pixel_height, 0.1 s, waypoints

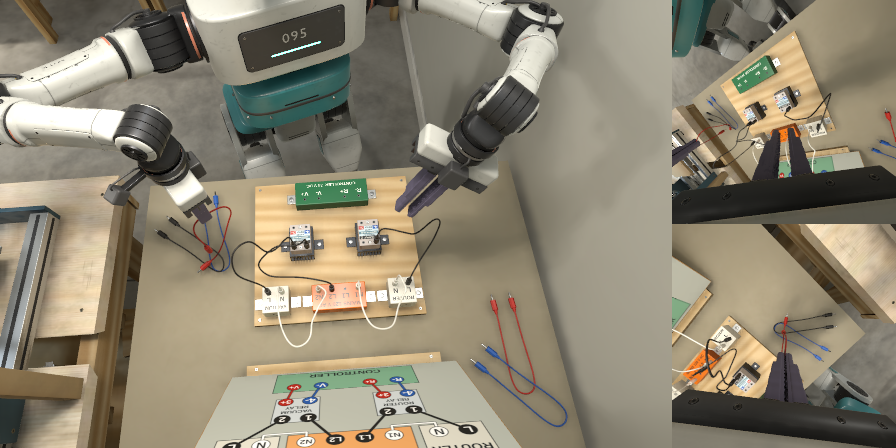R -271 737 347, 1 100 -1, -63 1 78, 2. L 114 695 341, -40 91 -12, 90 36 -26, 15. Base. Camera 930, -2 91 40, 100 2 0

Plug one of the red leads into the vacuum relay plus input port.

R199207220500487501499 L398203235490518495500 B500500500
